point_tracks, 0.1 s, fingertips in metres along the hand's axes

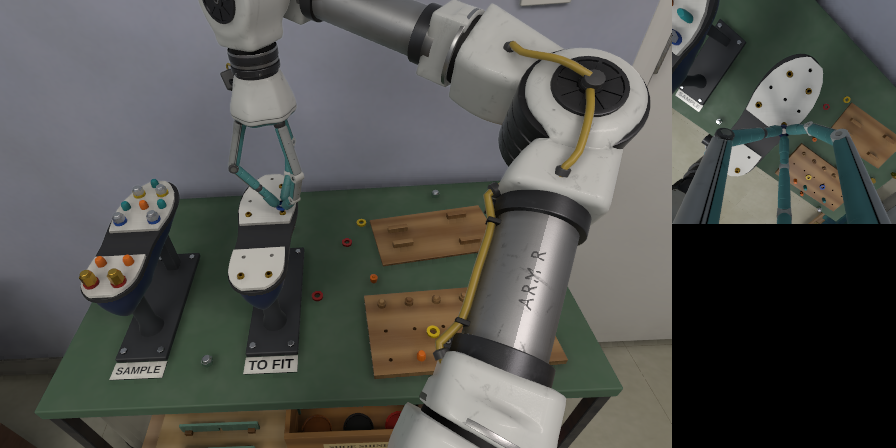R -85 -38 642, 6 74 67, 98 -17 10, 7, tips 0 -9 198, 9 5 198, -9 6 198. Base. Camera 590, -6 -74 -67
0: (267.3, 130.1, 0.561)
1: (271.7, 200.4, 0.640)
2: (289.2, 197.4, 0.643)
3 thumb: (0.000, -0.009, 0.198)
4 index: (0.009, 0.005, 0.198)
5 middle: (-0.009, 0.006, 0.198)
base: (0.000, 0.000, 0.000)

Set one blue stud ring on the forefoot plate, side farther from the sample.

0: (267.3, 132.4, 0.567)
1: (273.9, 201.2, 0.646)
2: (286.6, 199.1, 0.648)
3 thumb: (0.000, 0.000, 0.195)
4 index: (-0.003, -0.002, 0.193)
5 middle: (0.003, -0.002, 0.193)
